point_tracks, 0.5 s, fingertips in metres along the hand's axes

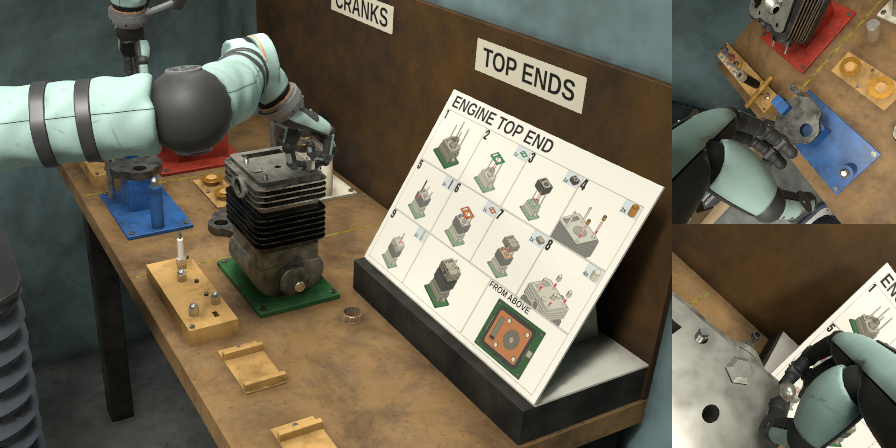R -39 -81 1270, -3 90 44, 92 -14 36, 3, tips 15 28 90, 16 50 91, 5 37 55. L -337 -235 1446, 17 98 6, 43 -2 -90, 32, tips 13 -16 105, 20 -61 105, 5 -62 105. Base. Camera 1477, 2 -90 -44
0: (311.1, 93.9, 1.217)
1: (302.4, 170.7, 1.266)
2: (316.5, 168.9, 1.274)
3 thumb: (0.015, 0.028, 0.090)
4 index: (0.016, 0.050, 0.091)
5 middle: (0.005, 0.037, 0.055)
10: (128.5, 18.4, 1.439)
11: (144.4, 85.0, 1.422)
12: (137.8, 89.9, 1.470)
13 thumb: (0.013, -0.016, 0.105)
14 index: (0.020, -0.061, 0.105)
15 middle: (0.005, -0.062, 0.105)
base: (0.000, 0.000, 0.000)

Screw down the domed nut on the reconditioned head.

0: (308.3, 93.1, 1.216)
1: (302.4, 167.8, 1.274)
2: (313.3, 170.7, 1.265)
3 thumb: (0.015, 0.032, 0.088)
4 index: (0.016, 0.044, 0.089)
5 middle: (0.005, 0.037, 0.053)
10: (128.1, 18.3, 1.440)
11: (144.1, 84.8, 1.423)
12: (137.5, 89.8, 1.471)
13 thumb: (0.012, -0.016, 0.105)
14 index: (0.020, -0.061, 0.106)
